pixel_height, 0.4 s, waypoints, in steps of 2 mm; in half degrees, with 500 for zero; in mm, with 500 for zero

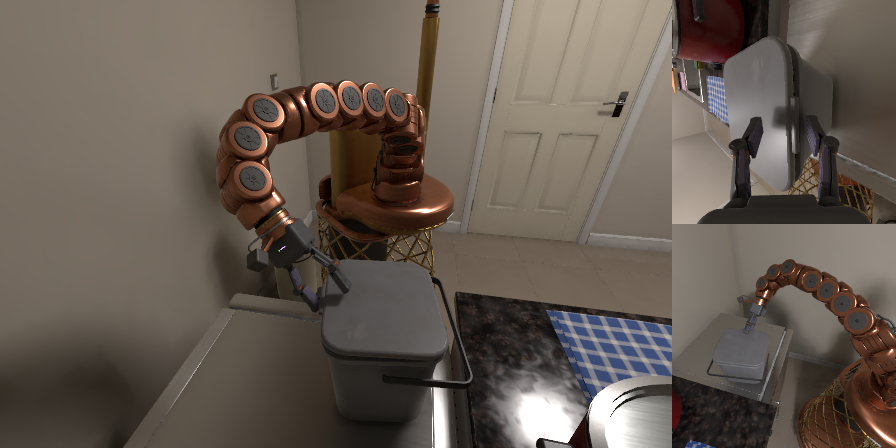R -23 386 423, 59 73 -34, -77 64 4, 55. Camera 1447, -1 51 86, 100 3 0

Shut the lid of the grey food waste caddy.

R327300522500500500500
